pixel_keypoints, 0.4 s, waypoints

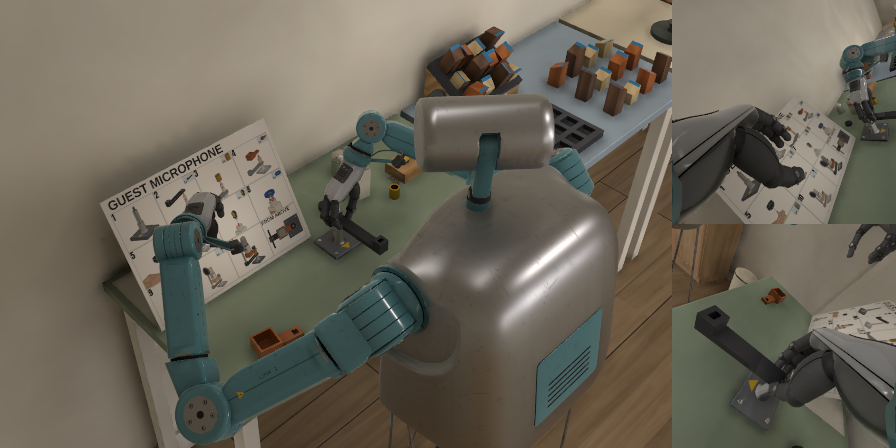R 15 -11 1921, 3 74 67, -74 47 -49, 20, tips 15 30 124, 24 65 125, 7 65 125. L -228 7 1623, 14 37 92, 10 92 -39, 43, tips 15 -17 124, 24 -76 125, 6 -75 125. Base. Camera 1379, 0 -73 -68

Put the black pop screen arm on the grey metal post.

R504434504510492502501500506t504531487i498484495m499485494 L362467500381529499380479501t500500500i500500500m500500500
